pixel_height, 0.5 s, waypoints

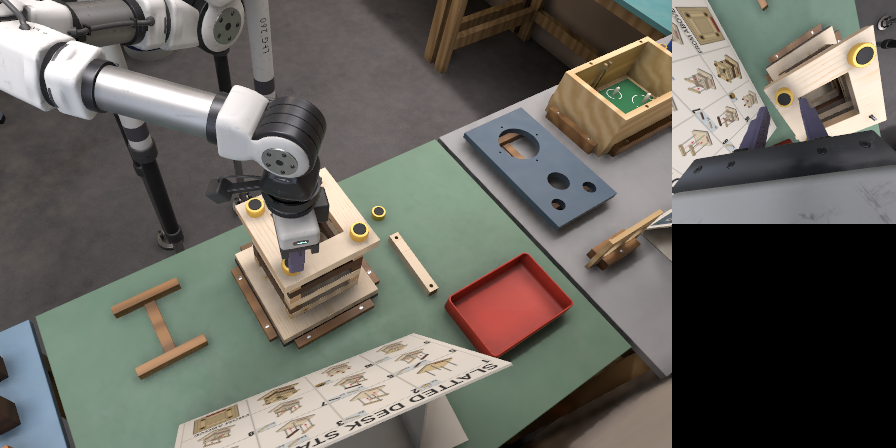R -25 597 358, 0 100 0, -25 0 97, 42. Base. Camera 841, 5 83 56, 100 -6 0

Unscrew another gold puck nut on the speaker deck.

R291262205500504500500 B500500500
